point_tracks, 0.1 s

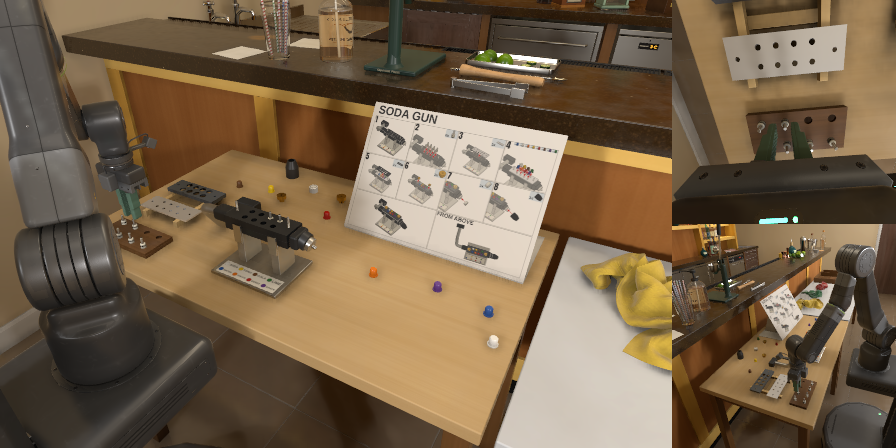R -476 -29 1141, 2 84 54, 85 27 -45, 19. Base. Camera 1416, -2 -84 -54
0: (118.2, 164.0, 1.076)
1: (125.9, 208.4, 1.150)
2: (137.1, 212.7, 1.132)
base: (0.000, 0.000, 0.000)

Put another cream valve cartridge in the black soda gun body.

0: (119.0, 165.4, 1.078)
1: (126.6, 209.7, 1.152)
2: (137.8, 214.0, 1.134)
